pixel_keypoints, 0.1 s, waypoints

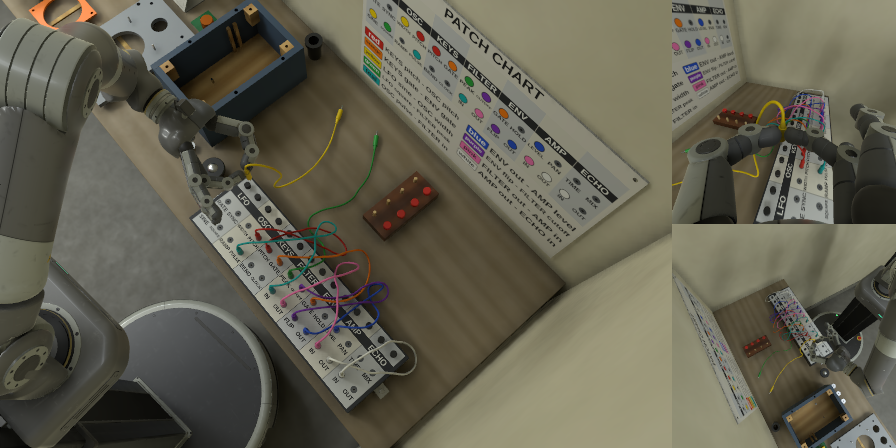R -166 -92 1036, 78 62 10, -59 77 -25, 3, tips 0 -16 159, 30 95 176, 0 10 161, -30 94 176. Base. Camera 1184, -2 -32 -95

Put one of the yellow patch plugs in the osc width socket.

R356426578407477578401487580t500519486i500500500m500471478r500500500 B500500500
